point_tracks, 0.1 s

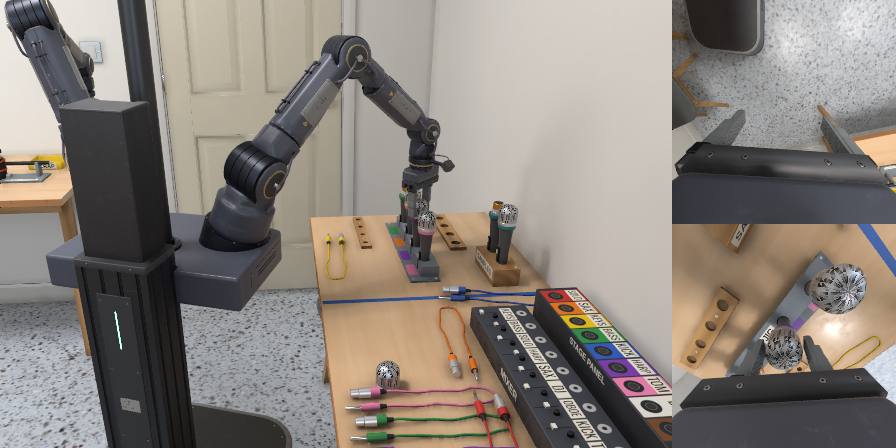R 228 -40 1633, 0 92 38, -66 29 -70, 55. L -717 -234 1725, 0 92 38, -97 -10 23, 110. Base. Camera 734, 0 -92 -38
0: (420.2, 166.8, 1.587)
1: (425.2, 205.0, 1.659)
2: (410.1, 212.3, 1.607)
10: (82.5, 101.6, 1.679)
11: (69.9, 141.4, 1.740)
12: (108.7, 144.3, 1.710)
base: (0.000, 0.000, 0.000)

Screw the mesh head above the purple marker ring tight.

0: (420.0, 166.8, 1.587)
1: (418.6, 203.9, 1.667)
2: (416.7, 213.5, 1.599)
10: (82.4, 101.5, 1.680)
11: (69.9, 141.4, 1.741)
12: (108.7, 144.3, 1.710)
